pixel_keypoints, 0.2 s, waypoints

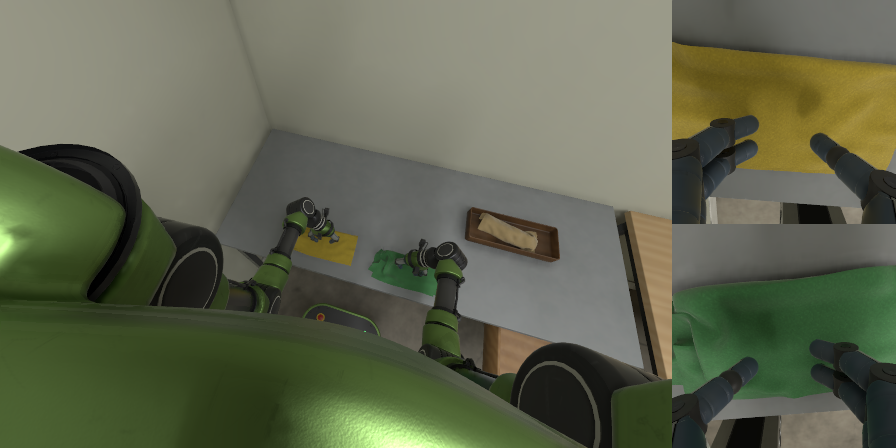R 286 176 969, 0 41 91, 96 27 -12, 43, tips 0 -31 146, 12 30 146, -12 30 146. L -50 63 1018, 0 41 91, 96 25 -11, 43, tips 0 31 146, 12 -29 147, -12 -30 147. Base. Head 18 66. Camera 1804, 0 -41 -91

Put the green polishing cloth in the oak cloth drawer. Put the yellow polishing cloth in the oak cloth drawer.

R579554517561563516579572515t500500500i500501500m500500500 L486507517495527514479520516t500500500i500500500m500500500 B500500500
